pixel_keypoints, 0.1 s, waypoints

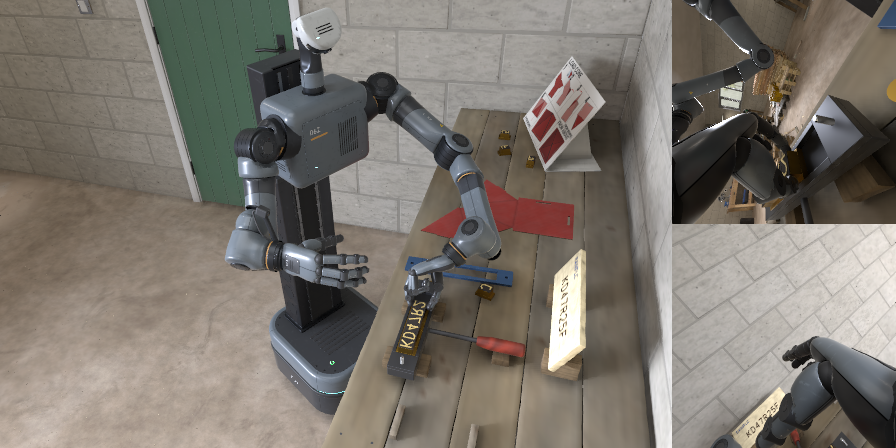R 27 56 1094, 92 -15 35, 38 41 -83, 96, tips 17 -13 122, 29 106 123, 6 107 125, -18 107 121. L 211 198 1339, -15 99 7, 98 16 -14, 19, tips 15 -22 123, 26 -69 125, 6 -45 63, -14 -43 56. Base. Camera 1056, -8 -80 -60

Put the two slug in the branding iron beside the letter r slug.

R457555500 L589546499592618499573613501t500509500i501491500m500501504r500501503 B500500500
